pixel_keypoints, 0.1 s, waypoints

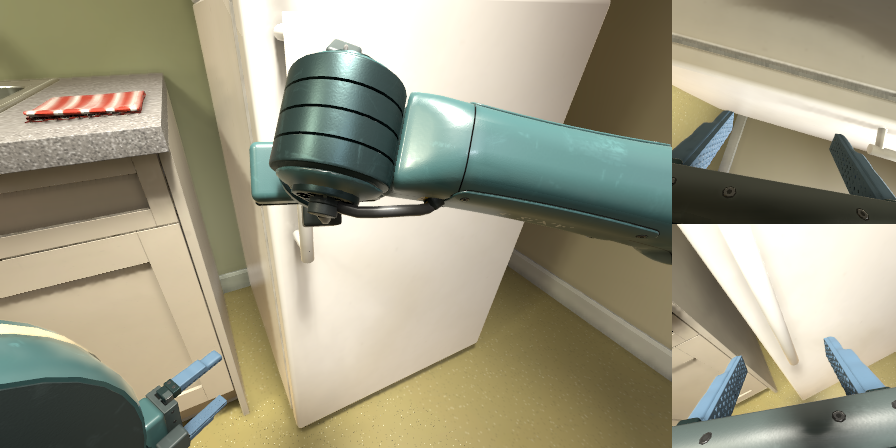R -29 -40 366, -14 3 99, 99 -5 15, 80. L -203 267 521, 54 -32 78, 8 -90 -43, 100. Base. Head 27 33. Camera 1037, 0 -84 -55

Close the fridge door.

done
